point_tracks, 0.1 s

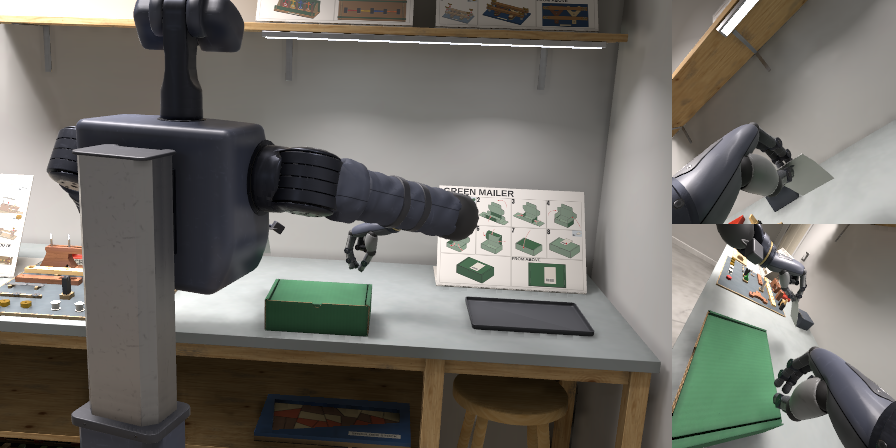R 54 101 1798, -18 93 32, -80 -33 50, 5, tips 15 37 124, 24 58 125, 6 57 125, -10 40 65, -21 39 59. L -215 11 1891, 1 48 88, -4 88 -48, 0, tips 15 -40 123, 23 -51 124, 6 -52 125, -10 -43 56, -22 -42 51. Base. Camera 1504, 3 -97 -23
0: (366.5, 218.3, 1.760)
1: (361.3, 265.9, 1.792)
2: (352.8, 262.2, 1.804)
3: (0.015, 0.037, 0.124)
4: (0.024, 0.058, 0.125)
5: (0.006, 0.057, 0.125)
6: (-0.010, 0.040, 0.065)
7: (-0.021, 0.039, 0.059)
10: (246.2, 203.8, 1.786)
11: (251.1, 230.5, 1.887)
12: (251.8, 223.7, 1.896)
13: (0.015, -0.040, 0.123)
14: (0.023, -0.051, 0.124)
15: (0.006, -0.052, 0.125)
16: (-0.010, -0.043, 0.056)
17: (-0.022, -0.042, 0.051)
base: (0.000, 0.000, 0.000)

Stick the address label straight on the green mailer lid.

0: (364.2, 218.2, 1.762)
1: (358.2, 265.3, 1.795)
2: (351.4, 262.3, 1.805)
3: (0.015, 0.041, 0.123)
4: (0.024, 0.056, 0.126)
5: (0.006, 0.055, 0.124)
6: (-0.010, 0.040, 0.066)
10: (261.2, 210.0, 1.752)
11: (265.9, 235.5, 1.855)
12: (266.6, 228.4, 1.864)
13: (0.016, -0.049, 0.120)
14: (0.022, -0.046, 0.122)
15: (0.006, -0.048, 0.123)
16: (-0.011, -0.043, 0.056)
17: (-0.021, -0.042, 0.052)
